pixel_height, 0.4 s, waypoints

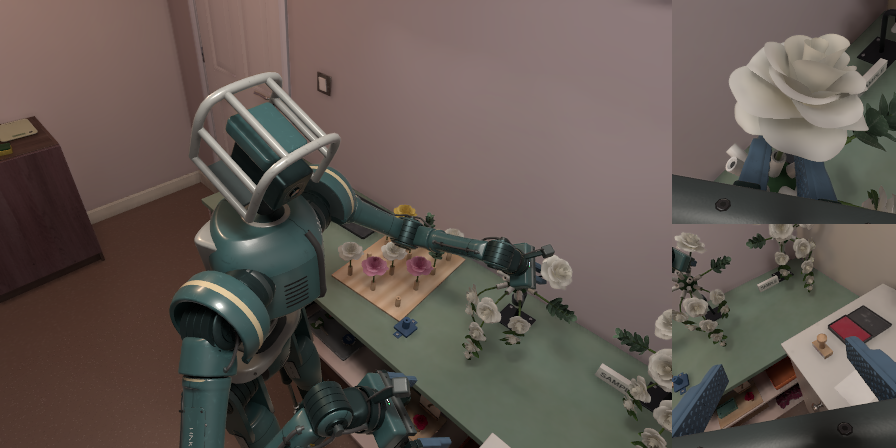R 170 734 418, 81 51 28, 33 0 -94, 110. L 563 832 859, 76 59 27, -11 53 -84, 20. Base. Camera 1147, 1 61 79, 100 -2 0

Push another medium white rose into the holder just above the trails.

R424410412 L532271336 B500500500
